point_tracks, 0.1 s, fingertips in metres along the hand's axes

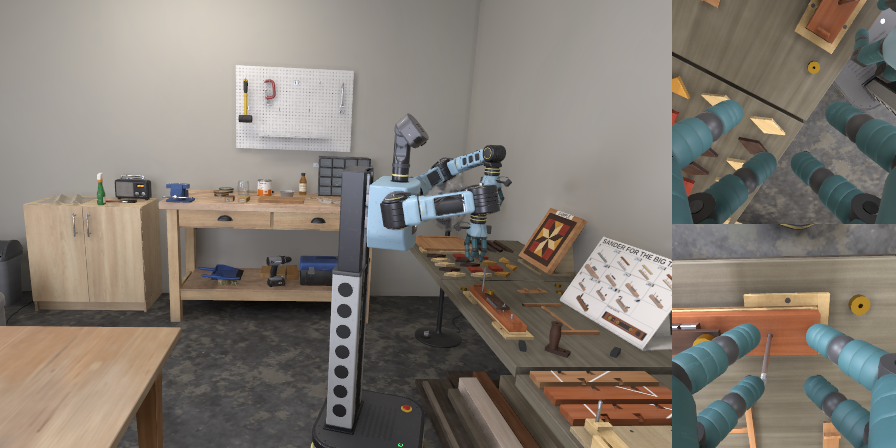R 537 125 1808, -4 98 21, -5 -22 97, 26, tips 19 -21 131, 19 21 131, -19 21 131, -19 -21 131. L 618 -64 1890, -4 98 21, -84 8 -54, 48, tips 19 32 131, 19 -32 131, -19 -13 131, -19 13 131. Base. Camera 660, 4 -98 -21
0: (476.6, 225.1, 1.782)
1: (475.4, 256.9, 1.785)
2: (471.3, 253.5, 1.830)
3 thumb: (0.019, -0.021, 0.131)
4 index: (0.019, 0.021, 0.131)
5 middle: (-0.019, 0.021, 0.131)
6 ring: (-0.019, -0.021, 0.131)
10: (490.5, 177.7, 1.865)
11: (481.7, 207.7, 1.871)
12: (492.8, 206.6, 1.908)
13 thumb: (0.019, 0.032, 0.131)
14 index: (0.019, -0.032, 0.131)
15 middle: (-0.019, -0.013, 0.131)
16 ring: (-0.019, 0.013, 0.131)
base: (0.000, 0.000, 0.000)

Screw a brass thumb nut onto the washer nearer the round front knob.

0: (476.1, 224.7, 1.789)
1: (475.0, 256.5, 1.791)
2: (470.9, 253.2, 1.837)
10: (489.8, 177.7, 1.873)
11: (481.1, 207.6, 1.879)
12: (492.2, 206.6, 1.916)
16 ring: (-0.019, 0.013, 0.130)
base: (-0.011, 0.038, 0.004)
